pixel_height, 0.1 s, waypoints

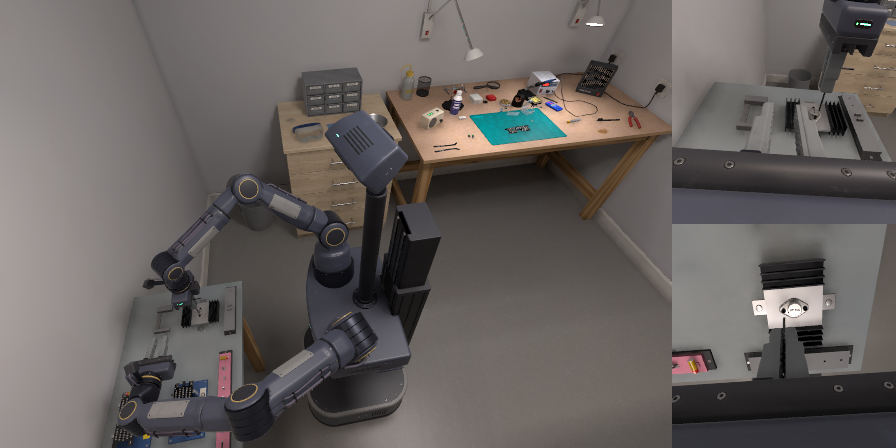R -478 1044 556, 0 100 0, -18 0 98, 2. L -527 1006 415, -18 25 95, 98 0 18, 20. Base. Camera 1150, 0 75 66, 100 0 0

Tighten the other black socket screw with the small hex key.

R192305097500500500498 L159340143499500500500 B500500500
